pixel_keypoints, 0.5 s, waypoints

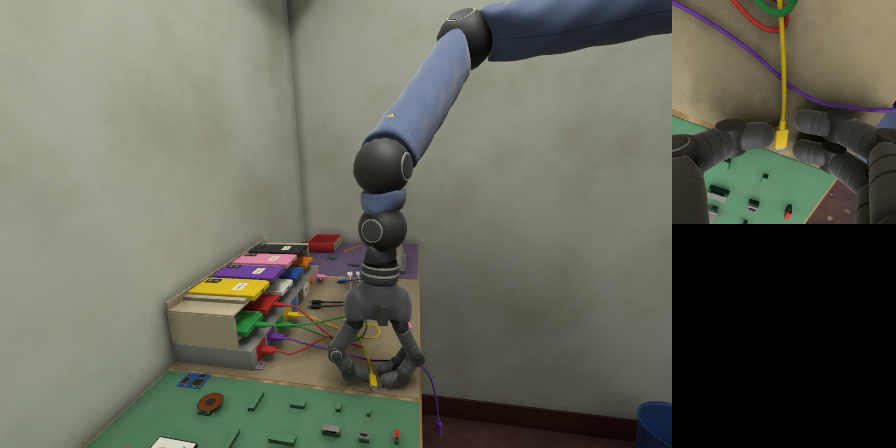R 64 266 566, -4 99 16, 100 3 6, 16, tips 0 -20 158, 15 18 160, -15 19 160. Base. Camera 1200, -5 -97 -23

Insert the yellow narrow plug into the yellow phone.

R536633497521731497545731499t500500501i500501500m500500500 B500500500
